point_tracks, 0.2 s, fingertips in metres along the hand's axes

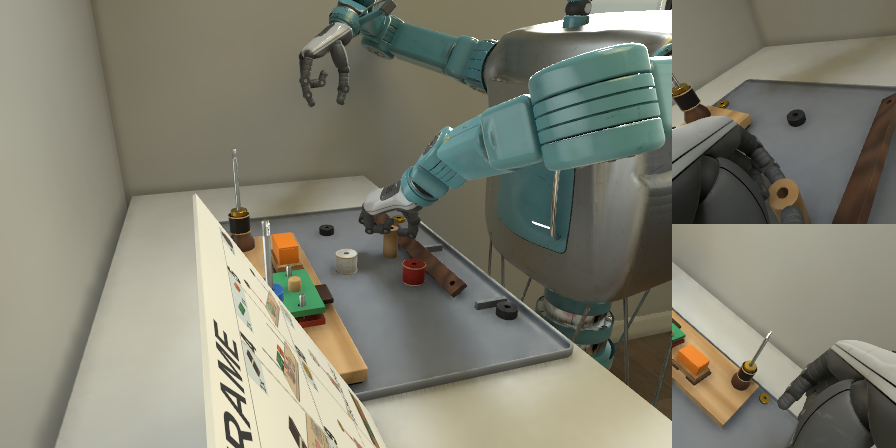R -19 -234 908, 9 98 19, -91 16 -39, 27, tips 15 17 124, 15 76 125, 6 43 74. L 97 22 869, 14 71 69, 94 11 -31, 11, tips 18 -28 106, 18 -63 108, 6 -44 72. Base. Camera 384, -1 -93 -37
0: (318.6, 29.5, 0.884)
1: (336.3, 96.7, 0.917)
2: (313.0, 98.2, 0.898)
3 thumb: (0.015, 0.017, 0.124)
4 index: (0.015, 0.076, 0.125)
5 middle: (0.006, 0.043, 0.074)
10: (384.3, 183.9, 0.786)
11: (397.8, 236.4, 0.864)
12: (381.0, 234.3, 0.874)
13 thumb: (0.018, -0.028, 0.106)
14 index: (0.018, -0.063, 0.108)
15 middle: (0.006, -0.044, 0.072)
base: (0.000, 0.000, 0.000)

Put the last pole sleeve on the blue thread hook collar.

0: (318.7, 29.4, 0.884)
1: (336.4, 96.6, 0.917)
2: (313.1, 98.1, 0.898)
4 index: (0.015, 0.075, 0.125)
5 middle: (0.006, 0.044, 0.074)
10: (384.2, 182.5, 0.785)
11: (394.8, 234.8, 0.864)
12: (383.8, 233.5, 0.871)
13 thumb: (0.017, -0.033, 0.104)
14 index: (0.019, -0.056, 0.104)
15 middle: (0.006, -0.044, 0.070)
